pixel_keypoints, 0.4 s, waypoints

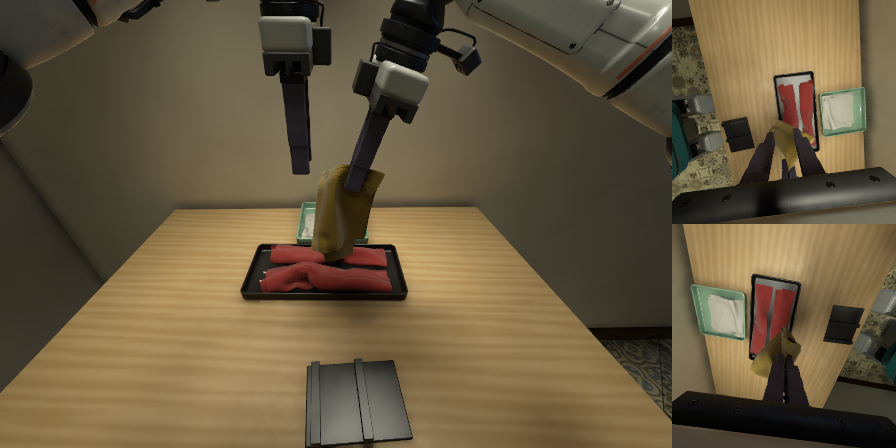R 27 -68 410, -29 76 58, 2 61 -79, 3. L -51 -97 387, 0 79 61, -2 -61 79, 35. Base. Head 0 34. Camera 453, 0 -82 -57

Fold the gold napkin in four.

R546318499516428504517441495 L447249482463381491459405479 B500500500 E500501
